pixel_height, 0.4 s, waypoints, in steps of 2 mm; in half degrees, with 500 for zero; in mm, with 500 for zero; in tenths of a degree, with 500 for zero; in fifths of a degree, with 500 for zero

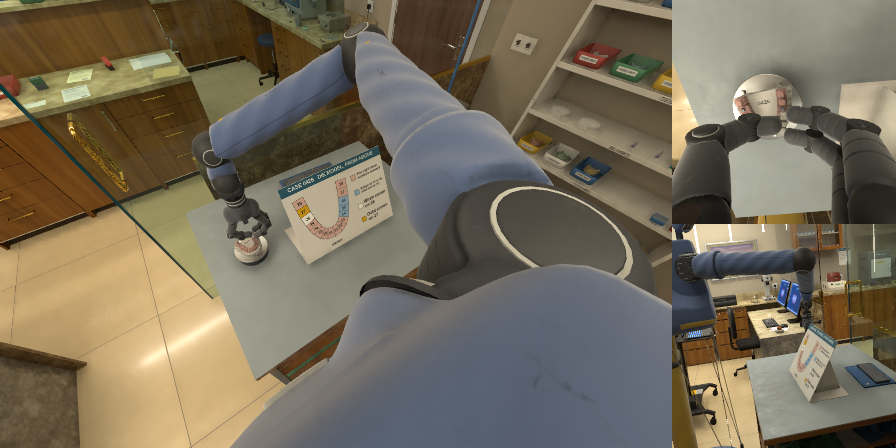R -296 748 530, 2 100 2, 89 -3 45, 3, tips 0 -14 158, 15 12 160, -15 11 160. Base. Head -45 52. Camera 1725, 0 79 61, 100 0 0

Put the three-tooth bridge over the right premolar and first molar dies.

R253234487500501500497t500502499i500498499m500499499 B500500500
